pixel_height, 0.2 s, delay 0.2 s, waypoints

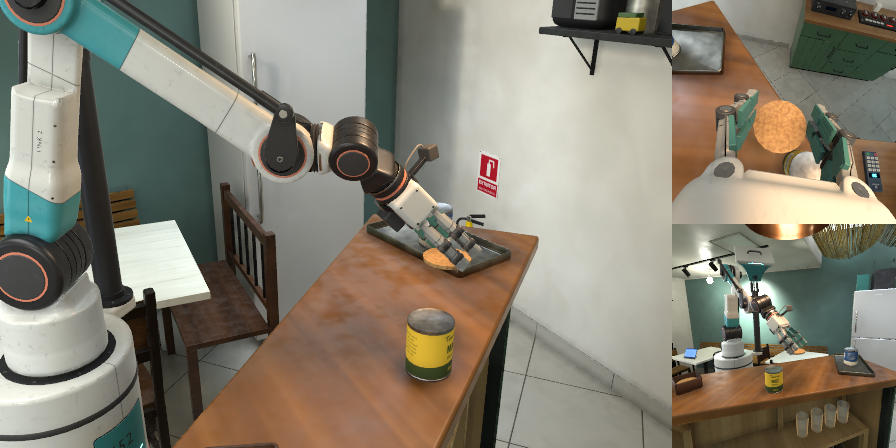R 189 415 948, 65 72 25, 35 1 -94, 78. Camera 594, 0 37 93, 100 0 0

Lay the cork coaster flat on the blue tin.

R477226180500492499490
